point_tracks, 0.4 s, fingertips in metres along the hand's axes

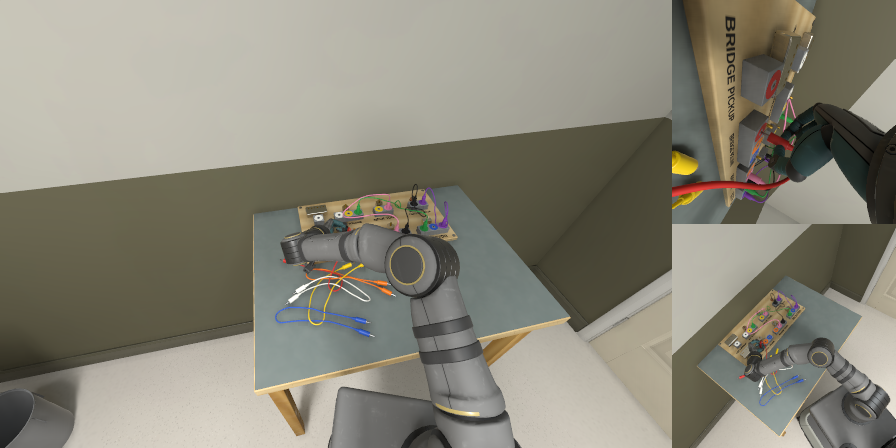R 44 27 802, 87 18 45, -22 -69 69, 2, tips 15 28 90, 15 47 92, 6 38 52. Base. Camera 653, 0 -70 -71
0: (312.7, 225.2, 0.748)
1: (351.1, 235.0, 0.795)
2: (349.2, 229.7, 0.810)
3 thumb: (0.015, 0.028, 0.090)
4 index: (0.015, 0.047, 0.092)
5 middle: (0.006, 0.038, 0.052)
base: (0.000, 0.000, 0.000)

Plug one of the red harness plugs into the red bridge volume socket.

0: (313.6, 225.5, 0.750)
1: (351.2, 236.0, 0.799)
2: (349.5, 231.2, 0.813)
3 thumb: (0.016, 0.039, 0.085)
4 index: (0.017, 0.035, 0.085)
5 middle: (0.006, 0.038, 0.053)
